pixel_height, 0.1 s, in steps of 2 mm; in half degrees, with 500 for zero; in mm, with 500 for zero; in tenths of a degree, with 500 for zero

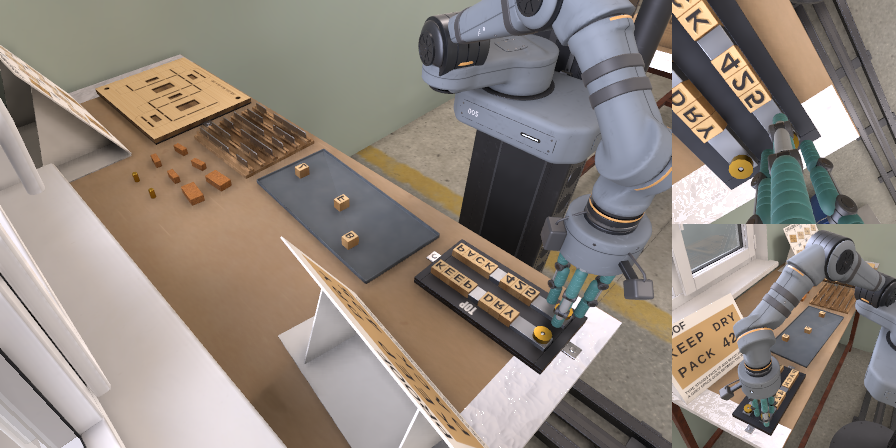R 341 630 463, 1 100 2, 61 -2 79, 35. Base. Camera 1474, -2 69 73, 100 3 0

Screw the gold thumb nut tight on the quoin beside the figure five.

R563307422499447498500 B500500500
